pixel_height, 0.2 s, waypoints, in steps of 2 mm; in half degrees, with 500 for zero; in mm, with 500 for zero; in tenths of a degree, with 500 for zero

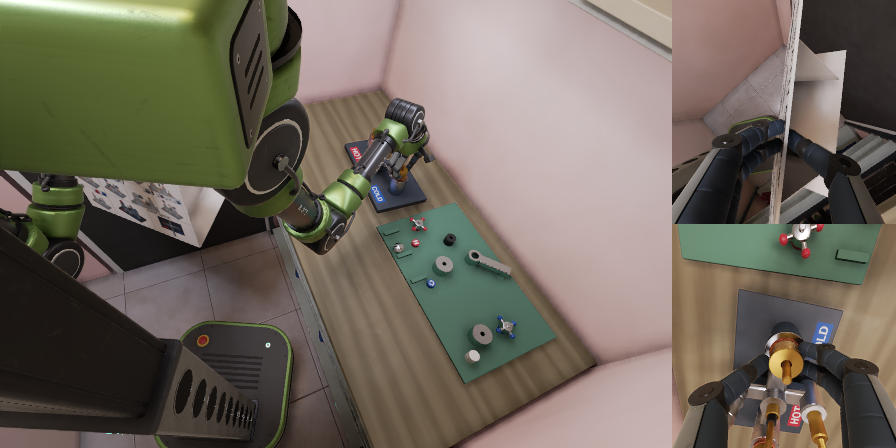R 262 706 691, 0 100 0, -81 0 -58, 30, tips 0 -24 146, 12 24 147, -12 24 147. L -517 599 605, -29 96 -2, 37 13 92, 0, tips 0 7 144, 12 -6 146, -12 -7 146. Base. Camera 1671, 7 82 56, 100 -8 0

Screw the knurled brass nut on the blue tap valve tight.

R402169482500500500484t500505499i500495500m500499500 L108147537500500500500t500475485i500524485m500523487 B500500500
